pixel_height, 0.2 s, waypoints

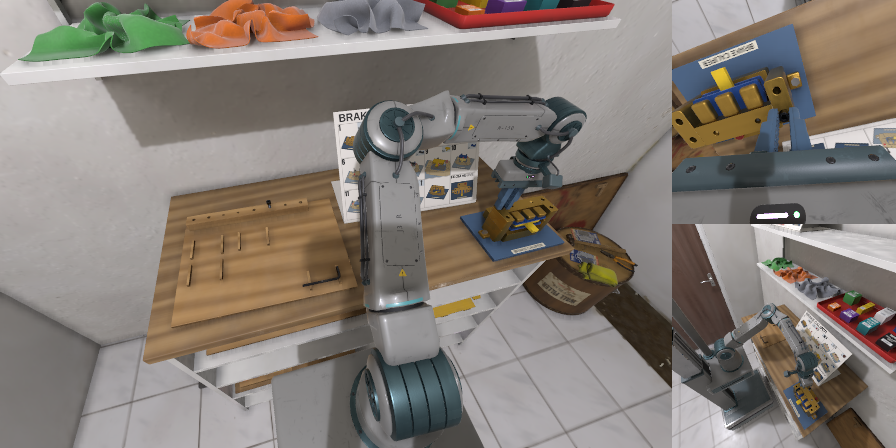R 425 496 505, 0 100 0, -100 0 -4, 12. Base. Head -15 49. Camera 610, 0 75 66, 100 0 0

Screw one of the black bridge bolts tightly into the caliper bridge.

R503203113500556500488 B500500500 E501500
